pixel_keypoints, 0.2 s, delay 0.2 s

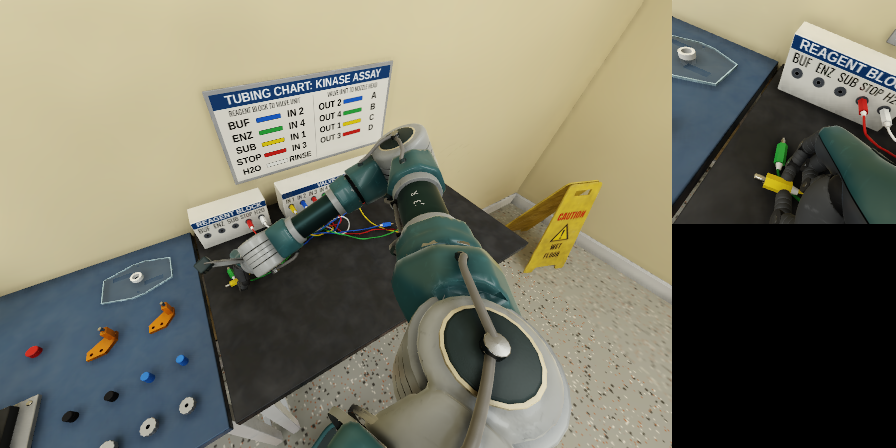R -253 154 651, -25 80 54, -47 -59 66, 1, tips 17 35 106, 18 57 108, 7 45 63, -11 43 56, -22 42 50. Base. Head -49 46. Camera 593, 0 -69 -72

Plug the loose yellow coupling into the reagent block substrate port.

R400538492399592496399586488t504521488i505481487m500500500r501500500l501499500 B500500500 E500500
